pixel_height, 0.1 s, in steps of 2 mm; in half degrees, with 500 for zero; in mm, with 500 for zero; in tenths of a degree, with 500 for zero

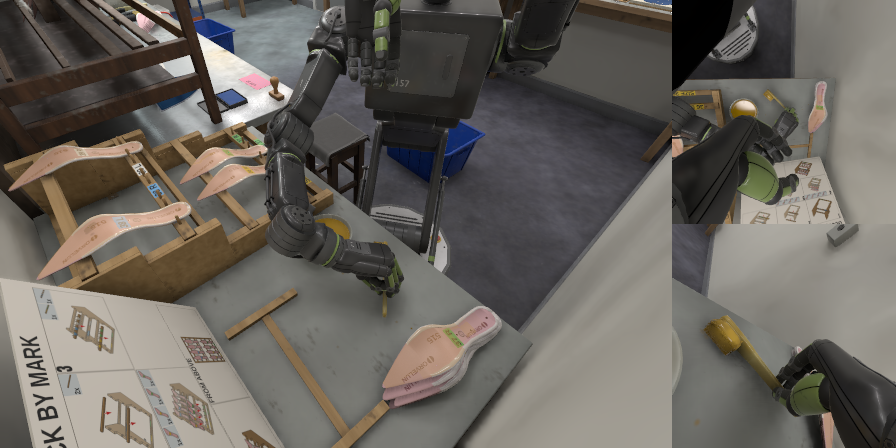R 83 553 329, 32 92 -25, 94 -28 17, 1, tips 17 42 124, 20 60 127, 4 56 127, -10 40 66, -22 39 60. L 59 178 432, -8 36 -93, -23 -92 -33, 24, tips 15 -27 124, 22 -67 126, 4 -66 126, -12 -67 122, -28 -70 110. Base. Camera 1387, -1 75 67, 100 1 0

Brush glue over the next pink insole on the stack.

R381287417500500500499t502521491i500489497m501490495r500500500l501500500 L383063604500500500499i500500500m500500500r500500500l500500500 B500500500
